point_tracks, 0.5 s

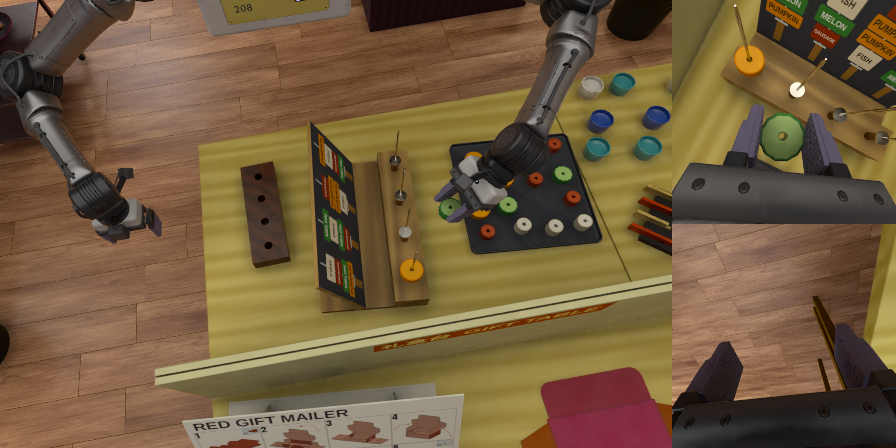R -466 16 1074, 5 41 91, 99 -16 1, 94. L 228 -34 925, -57 56 60, -40 -83 39, 40. Base. Camera 1047, -5 -41 -91
0: (108.4, 206.9, 0.965)
1: (109.8, 233.6, 1.074)
2: (158.5, 225.9, 1.075)
10: (495.5, 167.8, 0.853)
11: (441.4, 193.8, 0.937)
12: (456.5, 218.3, 0.913)
base: (0.000, 0.000, 0.000)

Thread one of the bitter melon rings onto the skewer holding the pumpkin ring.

0: (108.4, 206.7, 0.965)
1: (109.8, 233.5, 1.073)
2: (158.6, 225.7, 1.075)
10: (474.3, 204.2, 0.773)
11: (417.1, 222.4, 0.862)
12: (426.6, 250.1, 0.838)
